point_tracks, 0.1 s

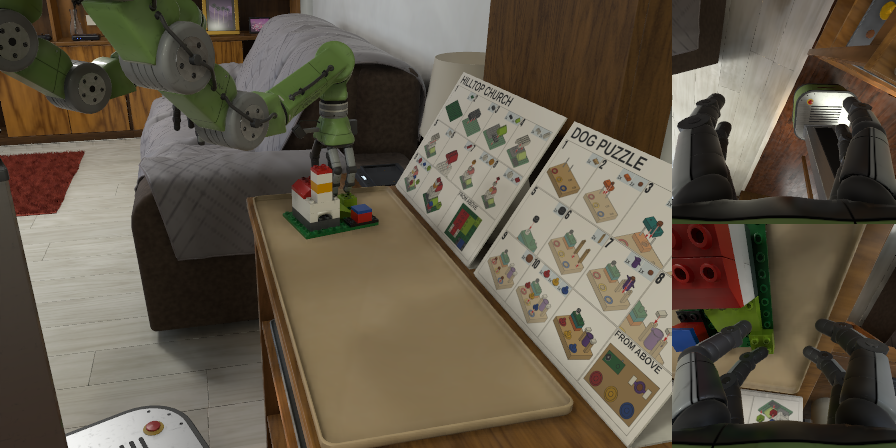R -6 -89 1355, 0 92 40, -43 -36 83, 70, tips 19 -43 145, 18 43 146, -18 31 147, -18 -28 148. L -332 -220 1482, 0 91 41, 56 34 -75, 126, tips 18 74 147, 18 -74 147, -18 -74 147, -18 74 147. Base. Camera 523, 0 -91 -41
0: (332.5, 127.8, 1.307)
1: (341.5, 188.3, 1.318)
2: (323.8, 175.6, 1.392)
3: (0.019, -0.043, 0.145)
4: (0.018, 0.043, 0.146)
5: (-0.018, 0.031, 0.147)
6: (-0.018, -0.028, 0.148)
10: (190.1, 79.4, 1.433)
11: (207.5, 137.5, 1.426)
12: (183.2, 123.6, 1.537)
13: (0.018, 0.074, 0.147)
14: (0.018, -0.074, 0.147)
15: (-0.018, -0.074, 0.147)
16: (-0.018, 0.074, 0.147)
base: (0.000, 0.000, 0.000)

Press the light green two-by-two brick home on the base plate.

0: (332.2, 127.5, 1.306)
1: (341.3, 188.3, 1.316)
2: (323.3, 175.2, 1.392)
3: (0.019, -0.045, 0.146)
4: (0.018, 0.045, 0.146)
5: (-0.018, 0.039, 0.147)
6: (-0.018, -0.038, 0.147)
10: (189.9, 79.4, 1.432)
11: (207.3, 137.5, 1.426)
12: (183.0, 123.7, 1.536)
